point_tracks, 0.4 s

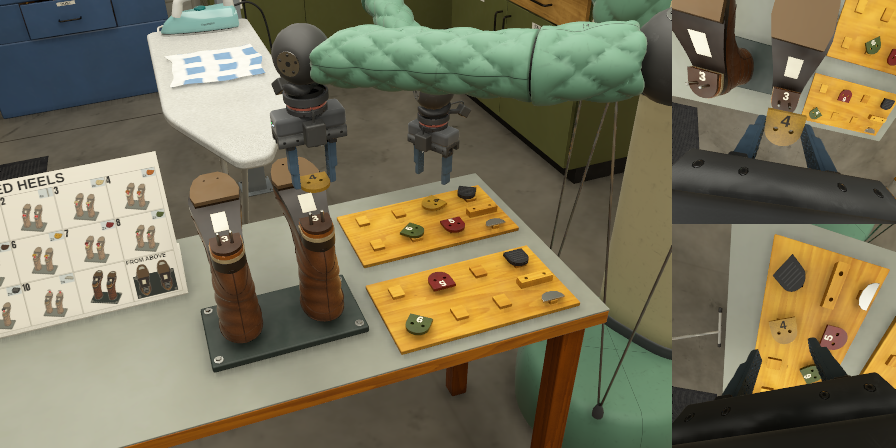R 222 -117 1522, 7 82 57, 69 37 -62, 66. L -37 -78 1088, 7 82 56, 95 -22 21, 49. Base. Camera 886, -7 -82 -57
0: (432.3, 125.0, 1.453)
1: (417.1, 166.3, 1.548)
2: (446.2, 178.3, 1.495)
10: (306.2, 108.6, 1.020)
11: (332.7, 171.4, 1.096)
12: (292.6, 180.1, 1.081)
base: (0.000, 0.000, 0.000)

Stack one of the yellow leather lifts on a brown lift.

0: (433.3, 134.7, 1.470)
1: (418.8, 174.7, 1.566)
2: (446.6, 187.5, 1.511)
10: (305.2, 108.8, 1.020)
11: (329.1, 172.4, 1.094)
12: (294.8, 179.7, 1.082)
